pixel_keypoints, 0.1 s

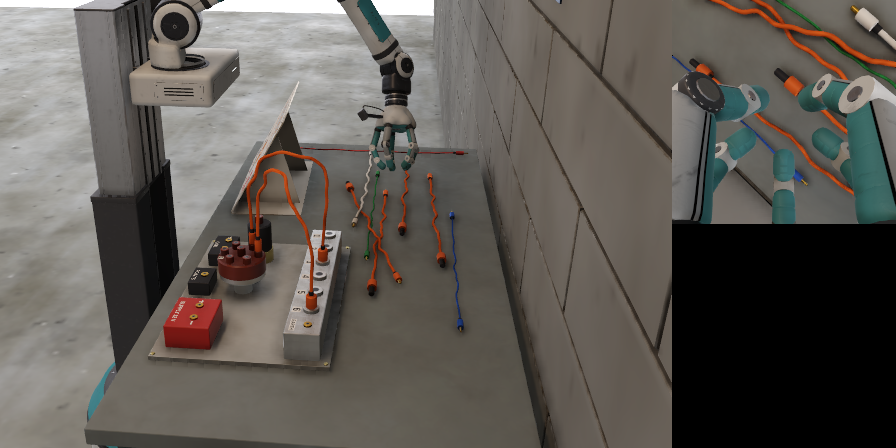R 152 -155 1917, -2 100 -6, 46 6 88, 46, tips 0 -31 146, 29 -9 147, 18 25 146, -18 25 147, -30 -9 146. Base. Camera 832, 0 -91 -42

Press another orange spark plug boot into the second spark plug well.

R563358503558423500564429502t500501500i499500500m499499500r500500500l501500500 B500500500
